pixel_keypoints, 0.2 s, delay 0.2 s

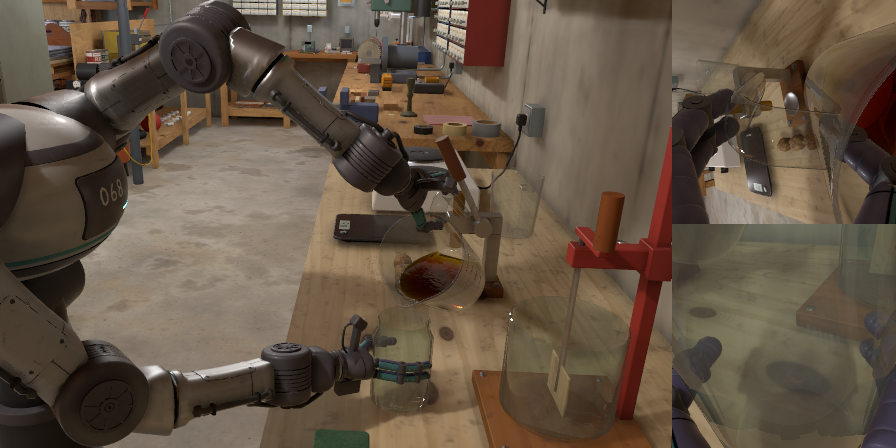R 92 174 820, 88 -4 47, 45 31 -84, 68, tips 0 -36 96, 8 43 97, -8 42 97. L 146 -21 841, 64 33 69, -30 94 -17, 39, tips 0 23 95, 8 -27 97, -8 -27 97. Camera 508, 2 -94 -34

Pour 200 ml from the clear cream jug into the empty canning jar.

R489711501553672493583711508t500542489i500457494m500457494 L543442475595498484603451474t500463476i500538483m500536485
